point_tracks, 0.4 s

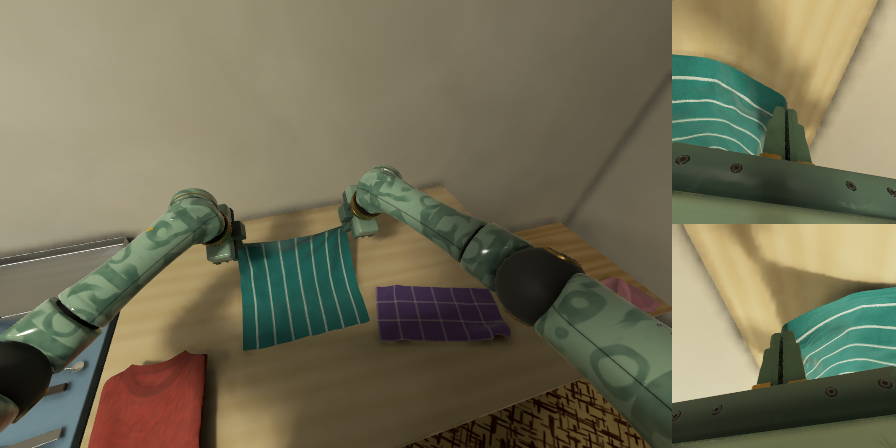R 28 5 727, -26 35 90, 21 93 -30, 2. L -231 50 677, 1 30 95, -21 -93 30, 2. Base. Head 0 42. Camera 1403, 0 -74 -67
0: (362.9, 206.1, 0.619)
1: (345.3, 221.1, 0.731)
2: (347.3, 229.2, 0.724)
10: (215.3, 230.0, 0.562)
11: (235.8, 239.8, 0.680)
12: (236.8, 248.6, 0.674)
base: (0.000, 0.000, 0.000)
head: (0.001, 0.732)

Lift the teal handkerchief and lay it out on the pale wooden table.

0: (367.1, 219.0, 0.594)
1: (347.7, 229.7, 0.707)
2: (349.8, 238.7, 0.701)
10: (212.7, 245.5, 0.537)
11: (234.3, 250.4, 0.656)
12: (235.4, 259.0, 0.651)
